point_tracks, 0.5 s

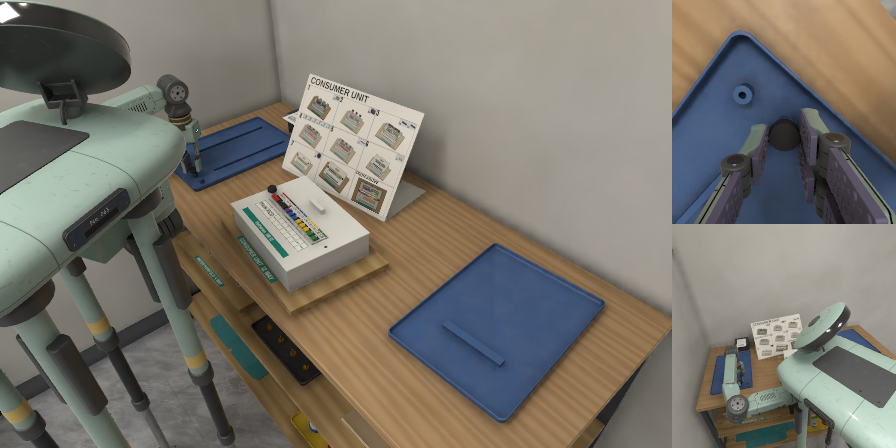R -442 -181 1494, 4 78 63, -99 -7 15, 23. Base. Camera 829, -4 -78 -63
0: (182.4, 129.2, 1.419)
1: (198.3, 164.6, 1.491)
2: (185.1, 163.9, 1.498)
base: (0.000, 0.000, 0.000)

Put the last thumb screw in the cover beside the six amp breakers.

0: (183.3, 109.1, 1.345)
1: (198.8, 146.8, 1.420)
2: (187.5, 147.0, 1.422)
